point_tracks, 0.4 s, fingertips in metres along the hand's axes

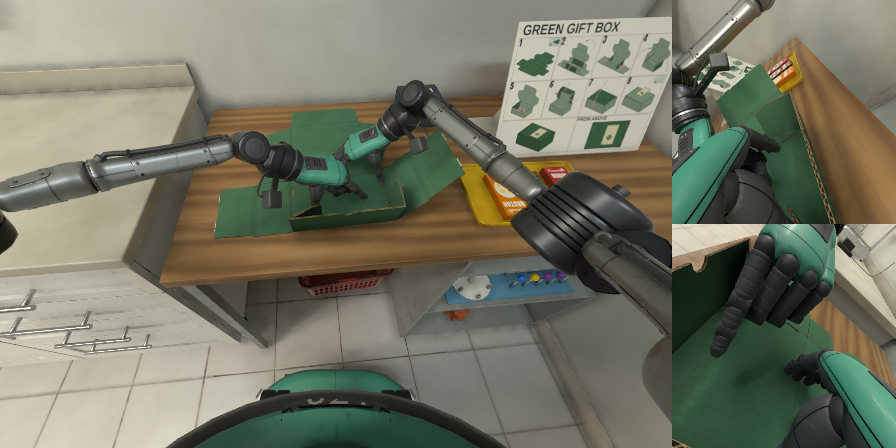R 52 -113 648, -4 56 83, -100 3 -6, 96, tips 15 -12 123, 21 105 124, 5 105 126, -13 107 122, -28 104 102. L 6 -43 565, 22 52 83, -95 30 7, 72, tips 14 12 123, 15 -106 124, 6 -43 74, -10 -40 66, -21 -39 60. Base. Head 0 49. Camera 480, 0 -58 -82
0: (361.6, 137.2, 0.549)
1: (378.8, 177.1, 0.652)
2: (332.5, 178.0, 0.644)
3 thumb: (0.015, -0.012, 0.123)
4 index: (0.021, 0.105, 0.124)
5 middle: (0.005, 0.105, 0.126)
6 ring: (-0.013, 0.107, 0.122)
7 little: (-0.028, 0.104, 0.102)
10: (323.3, 164.3, 0.465)
11: (317.5, 209.7, 0.568)
12: (357.9, 196.6, 0.561)
13 thumb: (0.014, 0.012, 0.123)
14 index: (0.015, -0.106, 0.124)
15 middle: (0.006, -0.043, 0.074)
16 ring: (-0.010, -0.040, 0.066)
17 little: (-0.021, -0.039, 0.060)
base: (0.000, 0.000, 0.000)
head: (-0.001, 0.850)

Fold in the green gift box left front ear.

0: (358.4, 143.1, 0.563)
1: (378.2, 181.0, 0.662)
2: (332.6, 183.2, 0.660)
3 thumb: (0.015, -0.010, 0.124)
5 middle: (0.001, 0.111, 0.126)
7 little: (-0.028, 0.104, 0.103)
10: (328.4, 169.5, 0.463)
11: (322.1, 214.2, 0.566)
12: (362.2, 201.1, 0.560)
13 thumb: (0.015, 0.011, 0.123)
15 middle: (0.007, -0.043, 0.074)
16 ring: (-0.010, -0.040, 0.067)
